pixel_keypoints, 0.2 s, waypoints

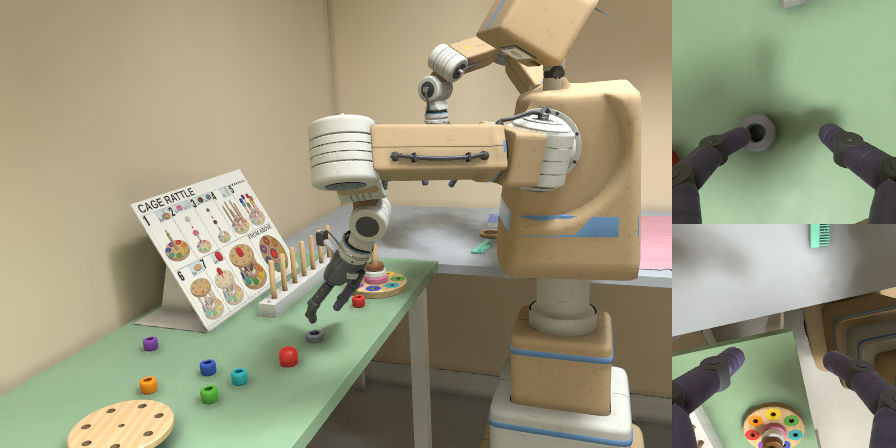R 266 -112 1583, 7 97 24, 79 10 -61, 60, tips 0 -38 146, 0 38 146. L -19 166 1168, -33 76 56, 67 -23 71, 52, tips 0 35 146, 0 -34 147. Base. Camera 495, -7 -97 -24

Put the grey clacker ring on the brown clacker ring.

R599366500586433502615436499t500500500i500500500 L500571489491628490464651483t500500500i500500500 B500500500
